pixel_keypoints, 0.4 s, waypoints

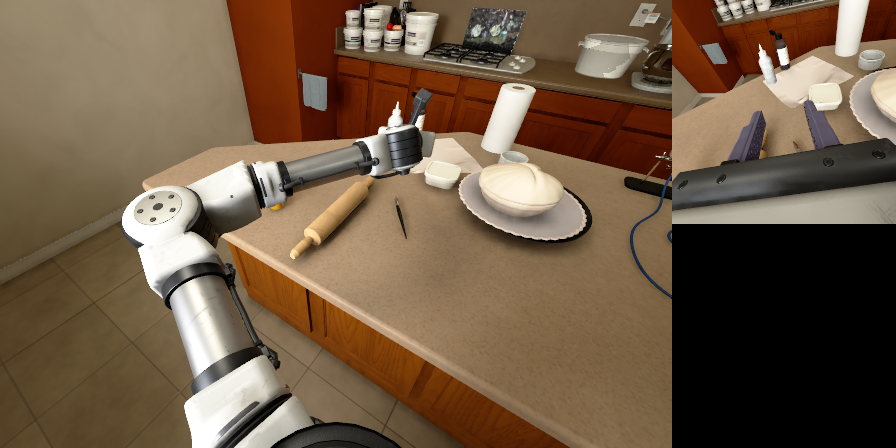R 171 -204 687, 28 -34 90, 96 19 -23, 48. Base. Head 0 42. Camera 1478, 0 -74 -67

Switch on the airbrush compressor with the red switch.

R567377500557368499583373501 B502491497
